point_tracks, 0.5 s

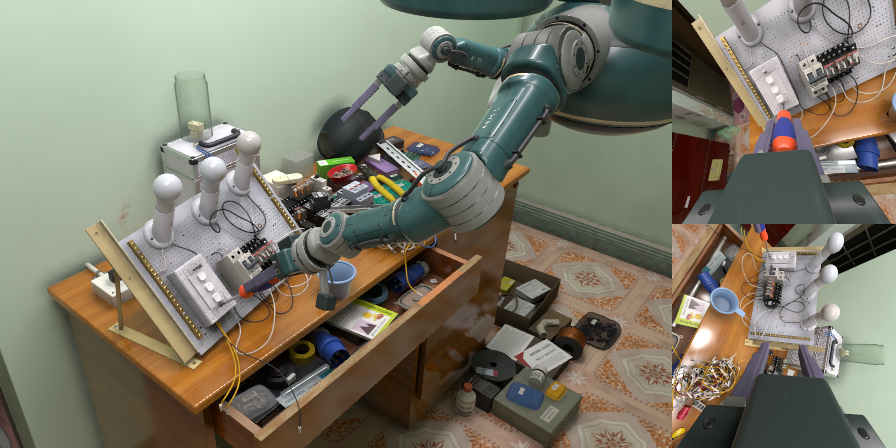R 40 -201 1273, -71 67 23, -69 -72 -2, 42. L -135 104 1076, -64 38 67, 68 -11 72, 25. Camera 909, 0 -86 -51
0: (397.3, 83.1, 1.245)
1: (365.2, 136.2, 1.273)
2: (344.2, 114.2, 1.272)
10: (299.0, 259.2, 0.996)
11: (267.3, 280.7, 1.092)
12: (247.2, 285.4, 1.060)

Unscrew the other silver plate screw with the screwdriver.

0: (397.1, 83.0, 1.245)
1: (365.0, 136.1, 1.273)
2: (344.1, 114.1, 1.272)
10: (297.0, 260.0, 0.998)
11: (260.2, 282.9, 1.085)
12: (251.3, 285.0, 1.071)
